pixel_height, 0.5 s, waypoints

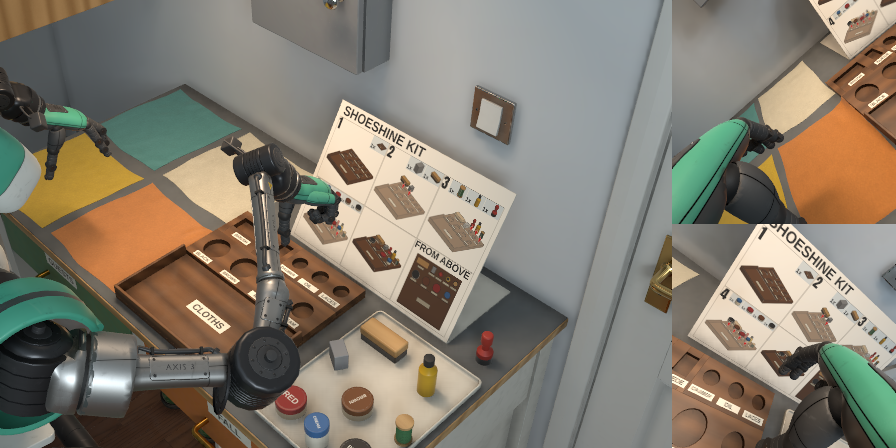R -47 982 1152, 0 100 0, 74 0 67, 76, tips 15 0 124, 24 90 126, 6 93 125, -10 40 66, -21 39 60. L -481 959 1312, 0 100 0, -74 0 -67, 96, tips 15 12 123, 21 -106 124, 4 -106 125, -13 -107 122, -28 -104 102. Base. Camera 1172, 0 65 76, 100 -1 0

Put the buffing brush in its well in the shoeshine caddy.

R347261165500501500483t500508500i500497500m500491500r500500500l500500500 L077161212 B500500500
